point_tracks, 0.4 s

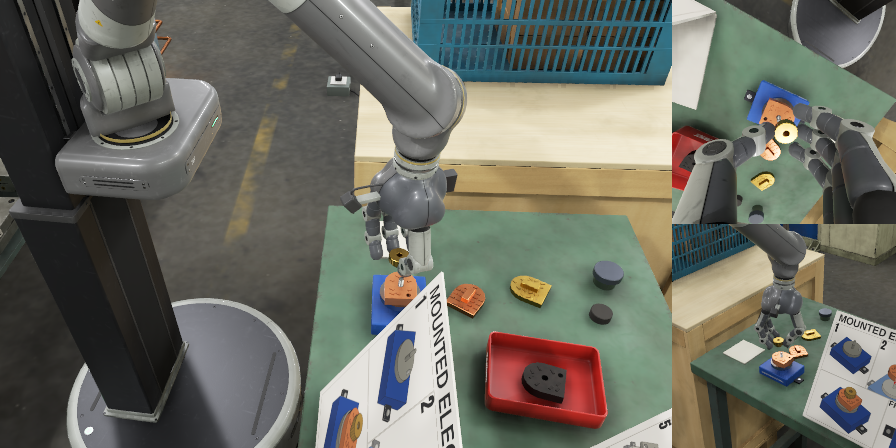R 99 47 910, -3 70 71, -31 -68 66, 26, tips 0 -23 175, 30 20 177, 0 26 179, -30 18 176. Base. Camera 1586, -2 -75 -66
0: (408.9, 195.8, 0.824)
1: (405.1, 264.3, 0.894)
2: (393.7, 242.7, 0.925)
3: (0.000, -0.023, 0.175)
4: (0.030, 0.020, 0.177)
5: (0.000, 0.026, 0.179)
6: (-0.030, 0.018, 0.176)
base: (0.000, 0.000, 0.000)

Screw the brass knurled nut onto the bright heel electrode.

0: (414.7, 206.9, 0.831)
1: (411.6, 268.7, 0.908)
2: (395.4, 258.2, 0.922)
3: (0.000, -0.017, 0.173)
5: (0.000, 0.017, 0.176)
6: (-0.030, 0.019, 0.176)
